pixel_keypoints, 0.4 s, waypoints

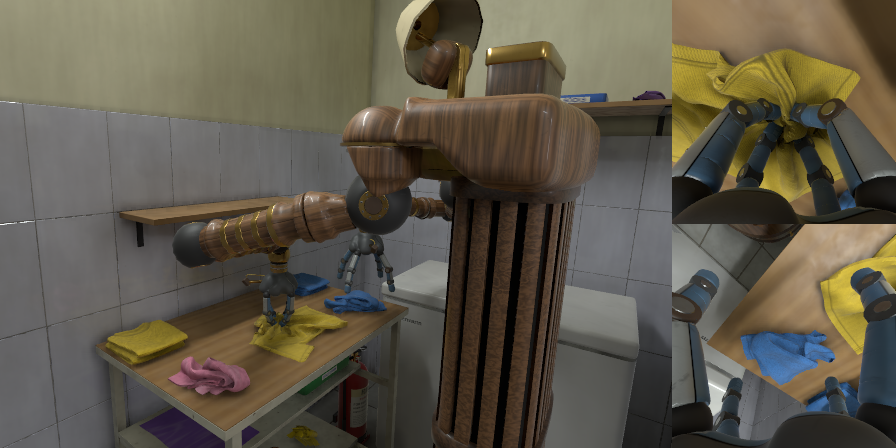R 105 204 1414, -3 98 17, -81 -12 58, 195, tips 0 -108 179, 110 0 179, 0 109 179, -111 0 179. L -198 335 1364, -3 98 17, -81 -12 58, 12, tips 0 18 179, 17 0 179, 0 -14 180, -18 0 179. Base. Camera 592, 3 -98 -17

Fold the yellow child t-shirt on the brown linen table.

R527536501550593504504575498t500510500i490500500m500491500r511500500 L441592498440641497445642502t500491496i489500494m500514493r512500493 B500500500
